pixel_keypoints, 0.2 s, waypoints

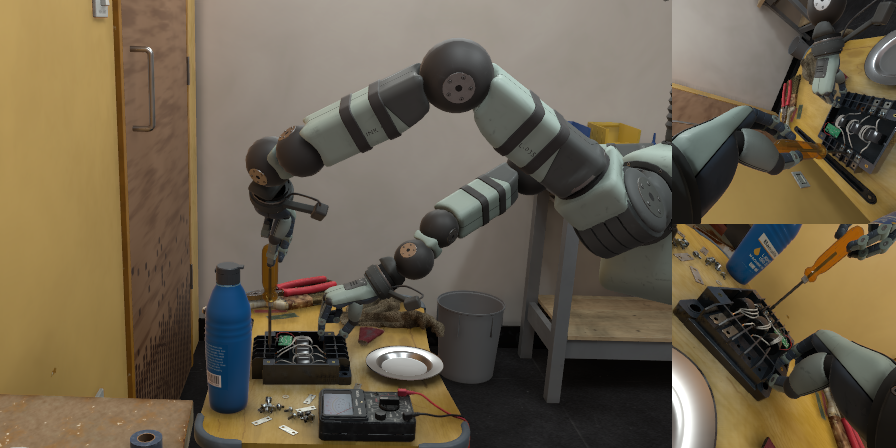R -12 198 1338, -34 92 21, -93 -30 -22, 7, tips 13 25 104, 13 51 106, 6 38 53, -9 36 46. L -98 52 1211, -21 93 31, -19 27 -94, 16, tips 13 -24 104, 20 -50 105, 5 -55 105, -9 -36 47. Camera 566, 3 -97 -26

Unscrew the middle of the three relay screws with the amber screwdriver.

R516576501498670500487666502t503520493i505476488m500500500r500500500 L454443504438553508441546496t501482494i499504499m499513495r500500500
